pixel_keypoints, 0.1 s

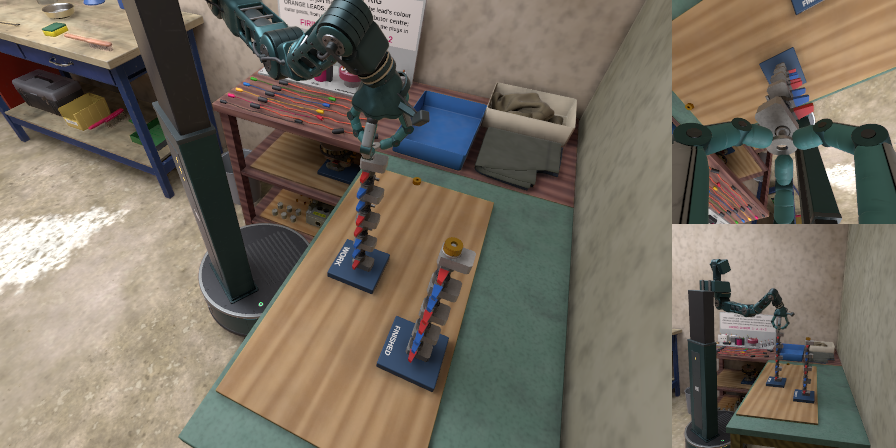R 71 -145 734, -5 65 76, -98 10 -15, 23, tips 0 -21 136, 16 9 136, -17 10 136. Base. Camera 842, 2 -68 -73

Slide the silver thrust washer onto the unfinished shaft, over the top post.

R544308505542389503529392506t500502499i496499498m506495495 B500500500
